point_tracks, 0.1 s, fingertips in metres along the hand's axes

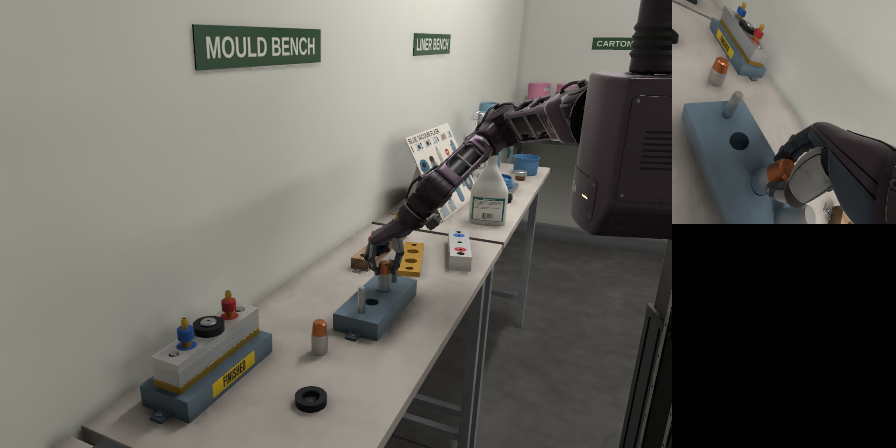R 104 98 1197, -2 95 31, -100 -3 5, 21, tips 13 20 104, 20 54 106, 5 55 105, -9 35 47, -18 35 43. Base. Camera 559, 0 -95 -32
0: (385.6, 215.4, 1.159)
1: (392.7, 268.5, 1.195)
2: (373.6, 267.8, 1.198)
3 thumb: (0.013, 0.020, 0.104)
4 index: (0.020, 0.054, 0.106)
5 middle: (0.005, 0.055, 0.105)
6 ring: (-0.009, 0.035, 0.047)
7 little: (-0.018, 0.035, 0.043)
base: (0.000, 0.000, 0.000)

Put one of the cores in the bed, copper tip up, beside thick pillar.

0: (386.0, 219.5, 1.161)
1: (389.2, 272.1, 1.199)
2: (376.9, 271.6, 1.200)
3 thumb: (0.015, 0.041, 0.098)
4 index: (0.018, 0.043, 0.102)
5 middle: (0.005, 0.045, 0.101)
